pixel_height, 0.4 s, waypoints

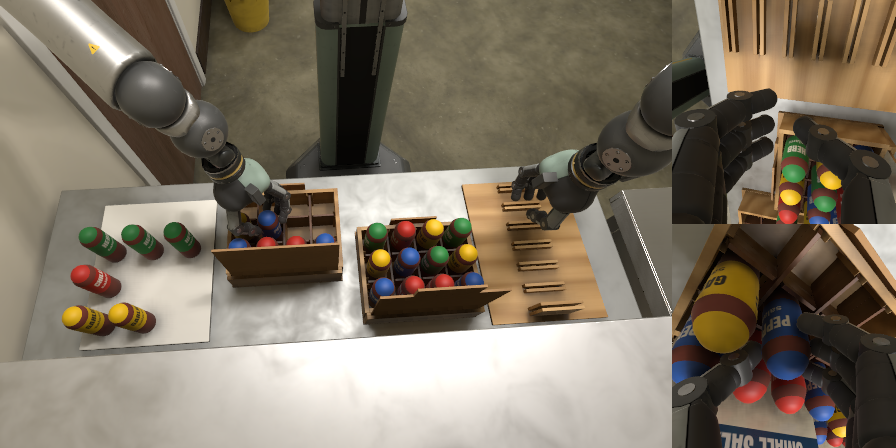R -123 659 289, 25 96 -15, 66 -5 75, 37, tips 0 -26 145, 23 19 145, 0 28 147, -23 20 146. L 348 598 295, -1 99 15, 6 16 -99, 15, tips 0 17 145, 23 -15 146, 0 -15 146, -23 -15 146. Base. Camera 769, 1 92 39, 100 -1 0

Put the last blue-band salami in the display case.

R264217115500500501509t500494500i500508501m500506500r500508501 L532202171500500500501t500499500i500500500m500500500r500500500 B500500500
